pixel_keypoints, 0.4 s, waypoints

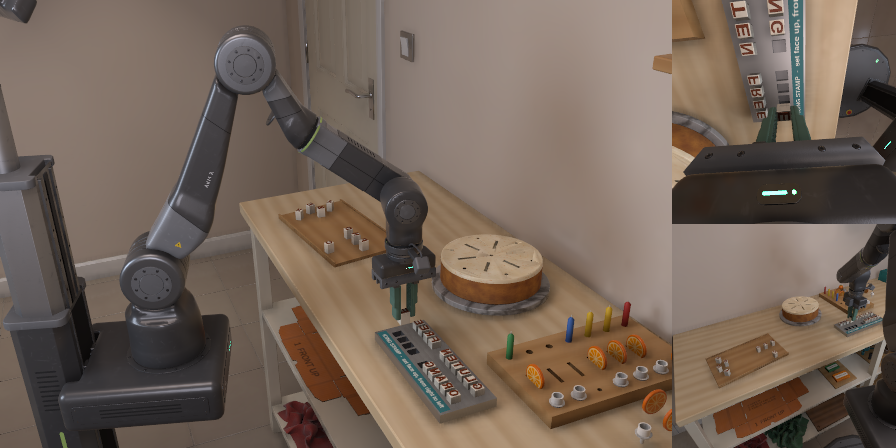R 129 166 1329, 4 90 43, -93 19 -31, 19. Base. Camera 802, -4 -91 -42

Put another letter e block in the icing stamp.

R586587450594669451578676452 B500501500
